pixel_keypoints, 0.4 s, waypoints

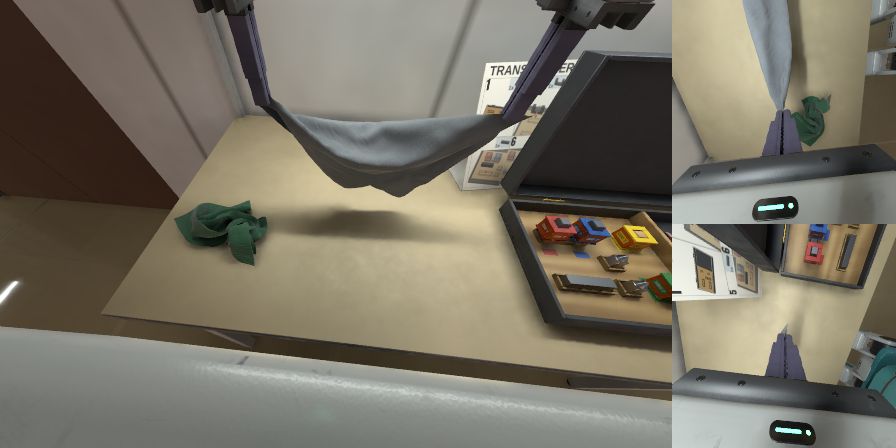R 289 -183 364, 0 58 81, -9 81 -58, 2. L -128 -221 386, 0 58 81, -10 81 -58, 2. Base. Head 6 54. Camera 1267, 0 -58 -81

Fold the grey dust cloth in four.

R719259591663374562666383571 L406234584427356568429349559 B500500500 E500500
